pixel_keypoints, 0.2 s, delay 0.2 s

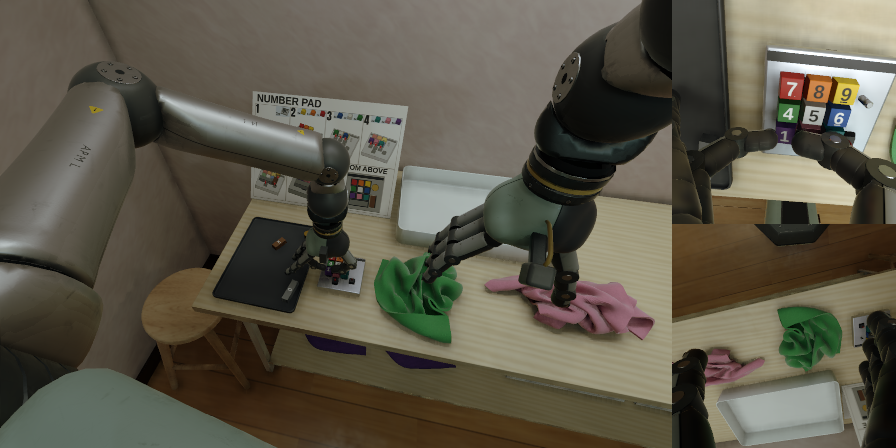R 193 64 384, 0 68 74, -93 -26 24, 126, tips 0 -75 145, 23 74 147, 0 74 147, -23 74 147. L -18 108 743, -1 68 74, 98 14 -12, 10, tips 0 15 129, 23 -86 141, 0 -12 131, -23 -91 139. Base. Camera 1456, 0 -68 -74

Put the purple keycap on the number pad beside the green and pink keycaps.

R703471500723605500596551500 L491517496496568497487566496t500498499i500500500m500505497r500499499 B500500500
